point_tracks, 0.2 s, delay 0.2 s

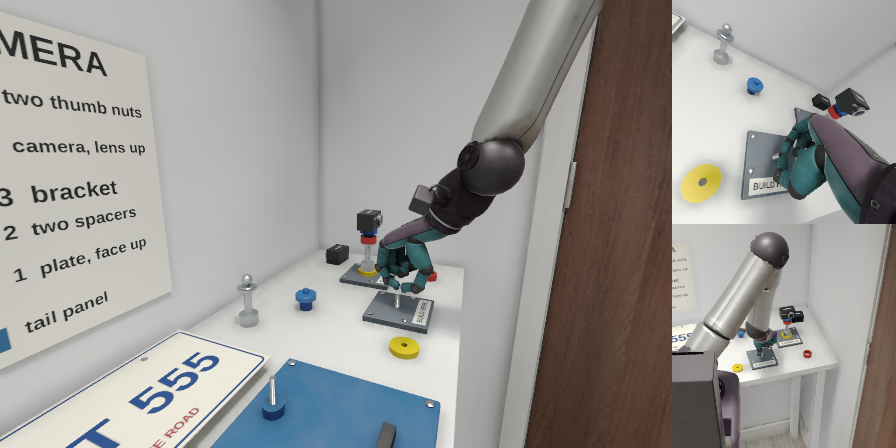R 105 110 513, -1 97 22, -66 -18 73, 0, tips 18 35 107, 19 53 108, 6 44 75, -10 40 66, -21 39 60. Base. Camera 259, 1 -98 -22
0: (403.2, 218.5, 0.486)
1: (403.9, 292.2, 0.506)
2: (394.0, 288.2, 0.520)
3: (0.018, 0.035, 0.107)
4: (0.019, 0.053, 0.108)
5: (0.006, 0.044, 0.075)
6: (-0.010, 0.040, 0.066)
7: (-0.021, 0.039, 0.060)
base: (0.000, 0.000, 0.000)

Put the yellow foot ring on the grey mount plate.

0: (404.7, 221.2, 0.463)
1: (415.2, 300.7, 0.475)
2: (386.0, 291.9, 0.504)
3: (0.015, 0.016, 0.108)
4: (0.016, 0.078, 0.108)
